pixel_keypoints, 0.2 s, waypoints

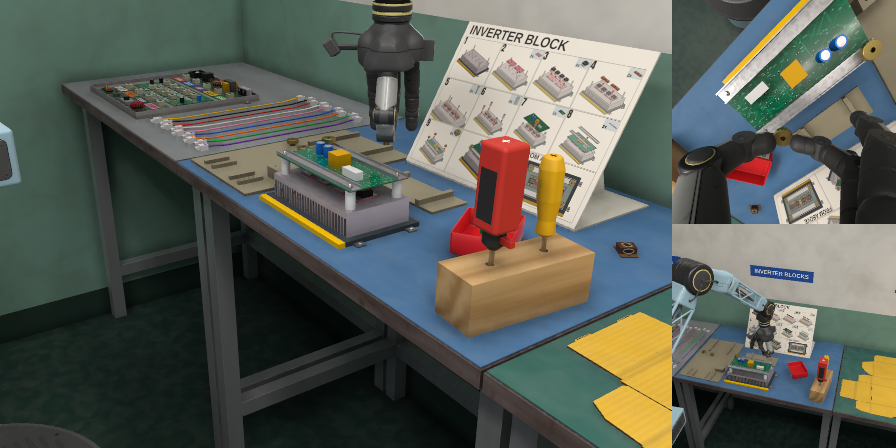R 83 -140 1145, 0 92 40, 17 -39 90, 16, tips 0 -22 158, 30 95 176, 0 17 160, -30 97 176. Base. Camera 457, 0 -92 -40

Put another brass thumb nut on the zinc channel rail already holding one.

R563269476561389482560382471t500506497i500500500m500492496r500501500 B500500500
